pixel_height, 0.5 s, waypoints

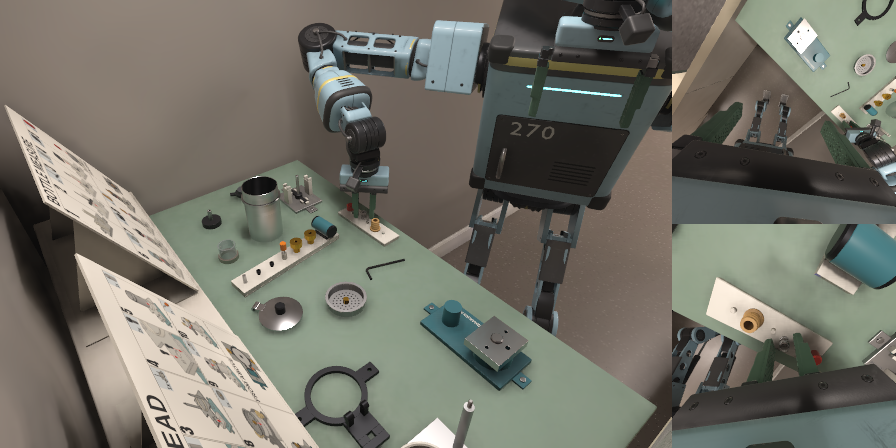R 52 637 880, 0 100 0, -99 0 13, 27. L 343 266 603, 0 100 0, -93 0 37, 110. Camera 666, -2 61 80, 100 3 0

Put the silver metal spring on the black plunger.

R363211029500500500483 L578111400
